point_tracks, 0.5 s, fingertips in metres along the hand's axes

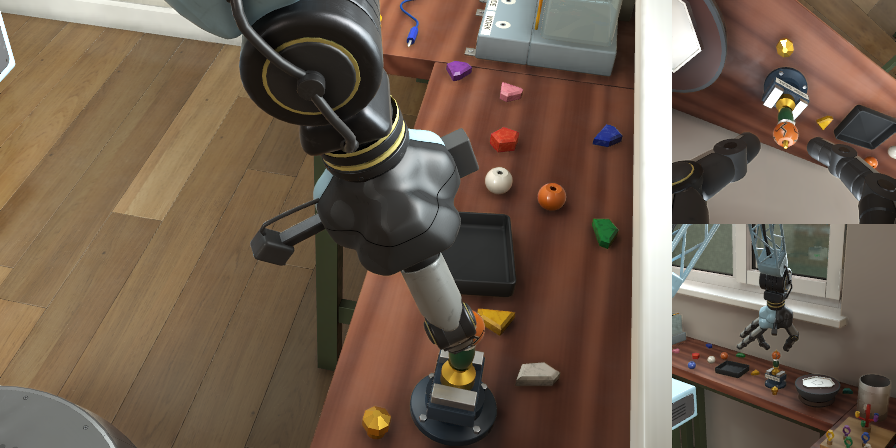R 82 59 704, 35 62 71, -26 -66 70, 45, tips 0 -35 176, 30 125 157, 0 33 178, -30 124 157. Camera 688, 0 -74 -68
0: (392.1, 201.9, 0.619)
1: (450.8, 326.1, 0.681)
2: (423.4, 267.7, 0.727)
3 thumb: (0.000, -0.035, 0.176)
4 index: (0.030, 0.125, 0.157)
5 middle: (0.000, 0.033, 0.178)
6 ring: (-0.030, 0.124, 0.157)

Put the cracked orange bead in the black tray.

0: (396.9, 202.6, 0.621)
1: (459.8, 324.2, 0.683)
2: (434.4, 265.0, 0.728)
4 index: (0.030, 0.124, 0.158)
6 ring: (-0.030, 0.125, 0.157)
